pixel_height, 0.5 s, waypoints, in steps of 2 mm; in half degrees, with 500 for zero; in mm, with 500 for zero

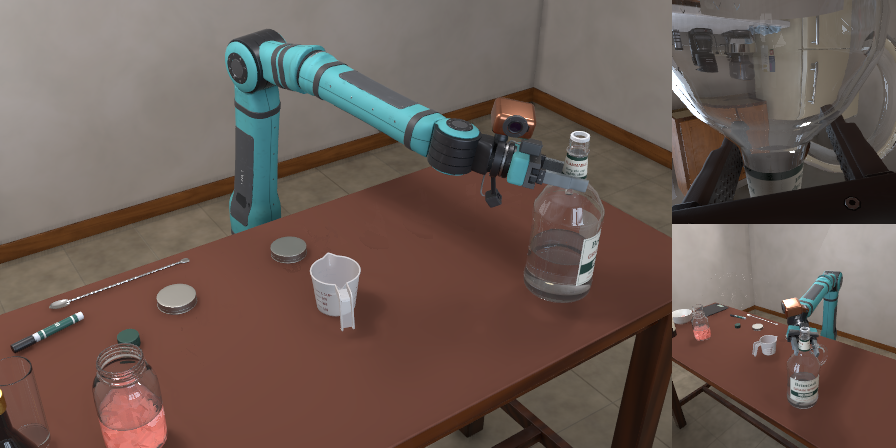R 409 712 1258, 95 16 -26, 23 20 95, 63. Camera 1892, -1 53 84, 100 2 0

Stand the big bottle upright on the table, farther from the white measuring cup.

R574190578500499501490
